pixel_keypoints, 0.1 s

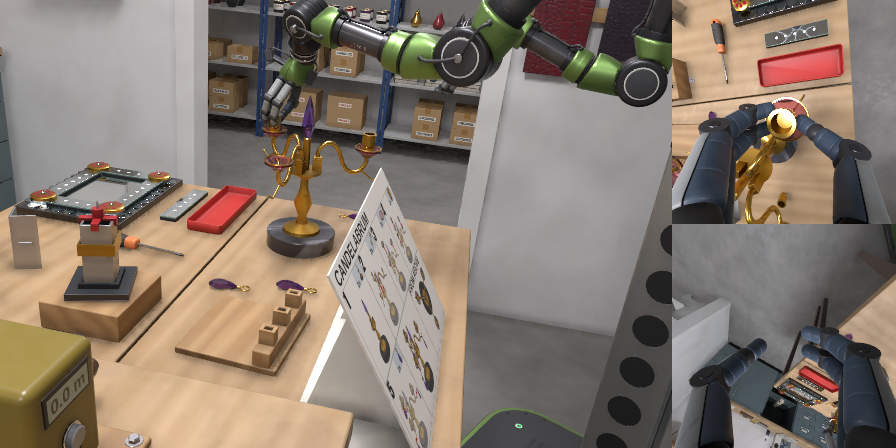R 265 -365 1630, -39 71 58, 25 69 -68, 38, tips 0 -28 146, 12 27 146, -12 27 146. L -134 -234 1395, -46 83 30, 38 -13 92, 20, tips 0 20 145, 12 -18 146, -12 -18 146. Base. Camera 602, 9 -91 -39

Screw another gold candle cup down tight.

R625227500598280498604296502t500501500i500500500m500500500 L458270480444343491434340508t500493498i500505498m500505499 B500500500
